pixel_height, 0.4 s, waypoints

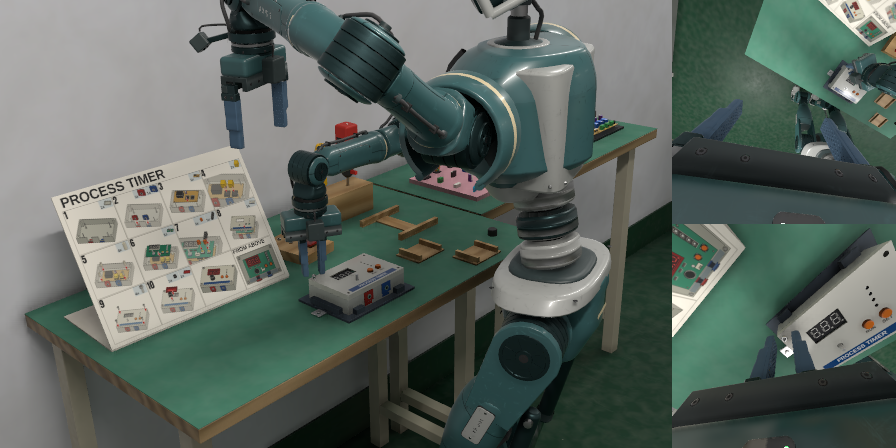R -77 746 1569, -1 100 0, 96 1 26, 22. L -134 380 1300, 0 100 0, 48 0 88, 110. Base. Camera 818, -2 38 92, 100 4 0

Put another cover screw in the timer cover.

R294206159500482500500 L258128438 B500500500
